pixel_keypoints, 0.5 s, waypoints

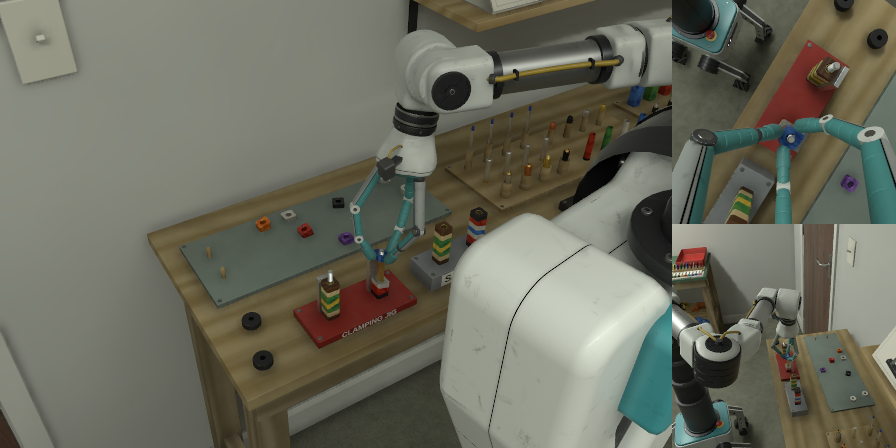R 74 45 1002, -15 86 48, -55 -48 69, 17, tips 0 -8 199, 17 9 200, -16 9 200. Camera 748, -1 -79 -62

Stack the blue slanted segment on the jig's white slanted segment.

R563466522552574526543562516t500501500i496499499m505498498
